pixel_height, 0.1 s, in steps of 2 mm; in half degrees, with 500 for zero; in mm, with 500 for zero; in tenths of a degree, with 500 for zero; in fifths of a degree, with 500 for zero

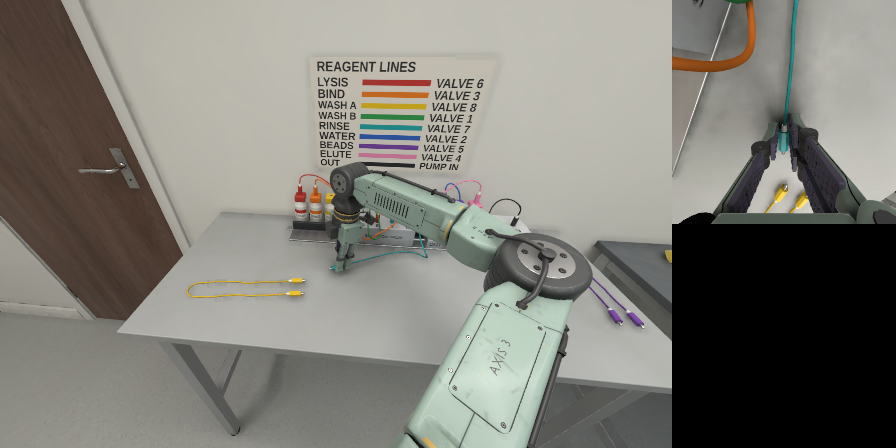R 15 488 502, -7 100 -3, 43 0 -90, 13. Base. Head 6 36. Camera 1364, 0 58 81, 100 0 0

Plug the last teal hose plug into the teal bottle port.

R340255450500500500487 B500500500 E500501
